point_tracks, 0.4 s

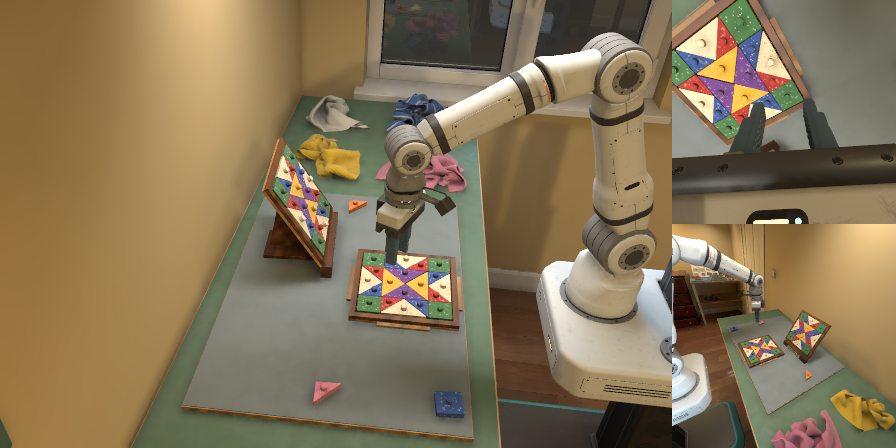R 119 54 1191, -2 81 58, -53 49 -69, 38. Base. Camera 925, 2 -81 -58
0: (401.5, 199.1, 1.121)
1: (403.0, 243.2, 1.211)
2: (389.2, 258.6, 1.171)
base: (0.000, 0.000, 0.000)

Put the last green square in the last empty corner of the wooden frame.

0: (405.0, 198.6, 1.116)
1: (406.5, 243.0, 1.206)
2: (392.8, 258.4, 1.166)
